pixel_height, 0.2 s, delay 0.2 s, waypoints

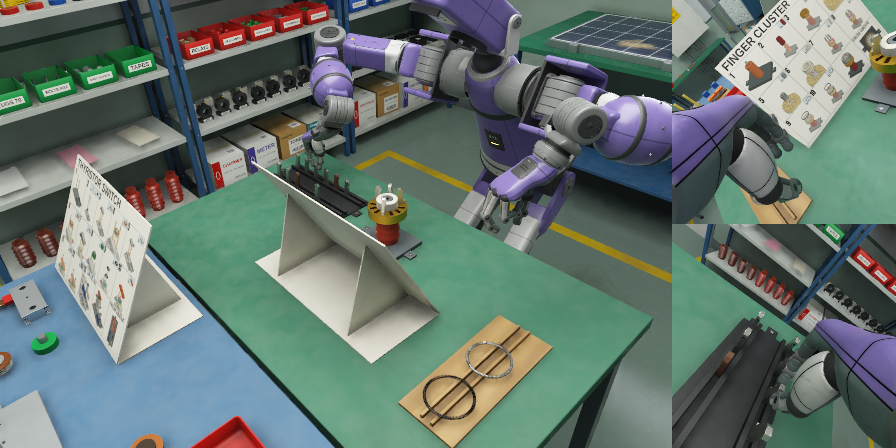R -111 732 1340, 0 100 0, -65 0 76, 3, tips 15 34 125, 16 60 126, 6 43 74, -10 40 66. L 282 590 807, 0 100 0, 97 1 26, 33, tips 15 -22 124, 24 -71 125, 6 -71 125, -10 -40 66. Base. Camera 794, -4 58 81, 100 7 0

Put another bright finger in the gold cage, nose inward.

R315163062500500500497t500502499i500497499m500500500r500500499 L505221203500500500501t500500500i500500500m500499500r500500500 B500500500
